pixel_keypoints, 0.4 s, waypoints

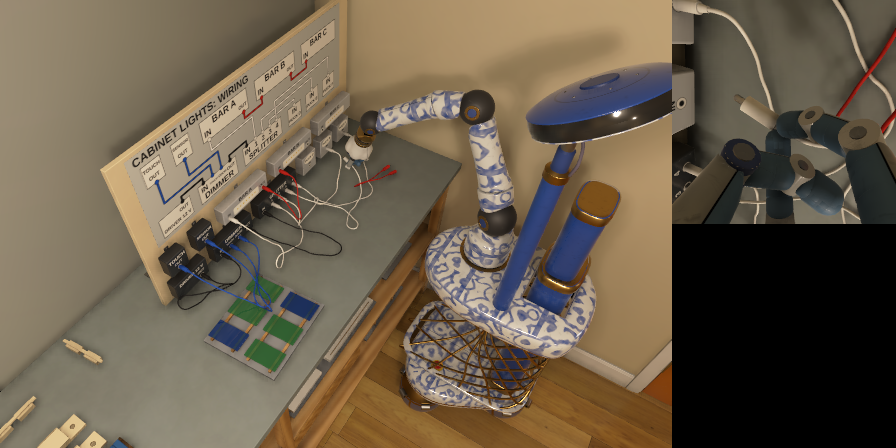R 53 -212 1847, -23 38 90, 54 81 -21, 12, tips 0 28 101, 7 -1 142, -7 -1 142. Base. Camera 1360, 0 -65 -76

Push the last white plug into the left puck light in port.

R511389513494409507503421511i485499492m514499491
